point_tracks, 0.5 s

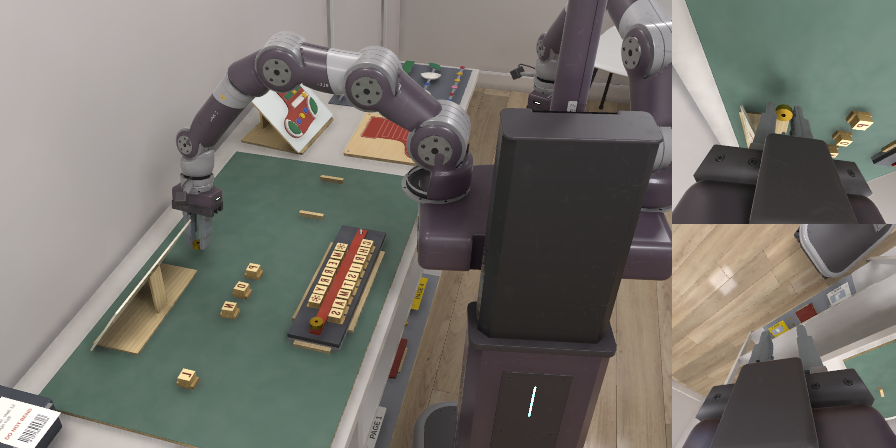R 483 -209 1689, 3 80 60, -64 48 -61, 36. L -295 35 1526, -6 91 42, 93 20 -30, 24. Base. Camera 991, -2 -80 -60
0: (546.6, 88.8, 1.616)
1: (544.3, 130.1, 1.706)
2: (533.3, 139.7, 1.672)
10: (196.2, 187.5, 1.476)
11: (206.2, 241.7, 1.520)
12: (188.3, 237.4, 1.533)
base: (0.000, 0.000, 0.000)

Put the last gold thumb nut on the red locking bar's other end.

0: (546.9, 88.7, 1.616)
1: (544.4, 130.1, 1.706)
2: (533.5, 139.7, 1.672)
10: (235.5, 146.7, 1.449)
11: (246.7, 201.7, 1.497)
12: (228.8, 199.5, 1.505)
